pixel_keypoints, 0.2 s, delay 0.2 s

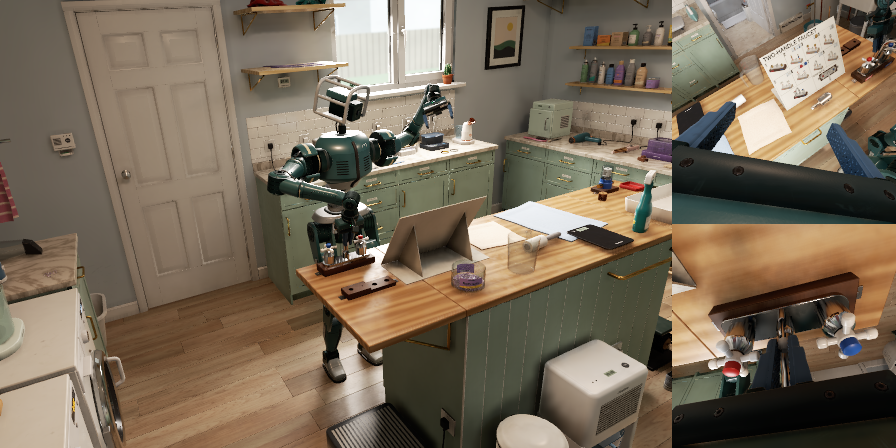R 47 74 1947, -6 78 62, -90 23 -38, 11. L 491 -492 2258, 5 84 -54, -88 30 37, 110. Base. Camera 1811, -6 -92 -38

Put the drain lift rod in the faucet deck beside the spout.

R513491500515524501506528499 L597318500 B500500500
